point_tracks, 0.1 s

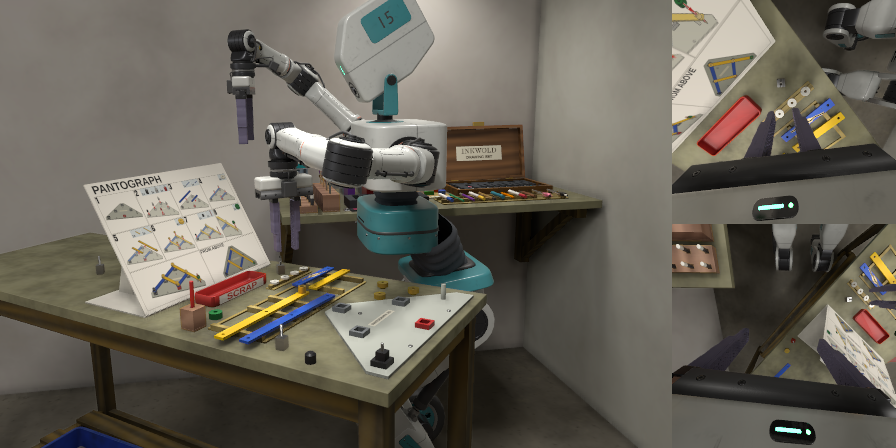R -251 -242 1640, 2 98 22, 2 22 -98, 128. L -118 50 1396, 2 98 21, 90 -11 41, 33. Base. Camera 435, -2 -98 -22
0: (243.4, 93.0, 1.614)
1: (248.9, 134.9, 1.712)
2: (242.2, 138.8, 1.568)
10: (283.3, 194.5, 1.371)
11: (295.7, 242.7, 1.407)
12: (275.0, 245.5, 1.385)
base: (0.000, 0.000, 0.000)

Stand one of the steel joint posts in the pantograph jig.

0: (243.4, 92.9, 1.614)
1: (248.8, 134.9, 1.712)
2: (242.2, 138.7, 1.568)
10: (277.7, 194.7, 1.412)
11: (290.6, 241.6, 1.447)
12: (268.8, 244.2, 1.427)
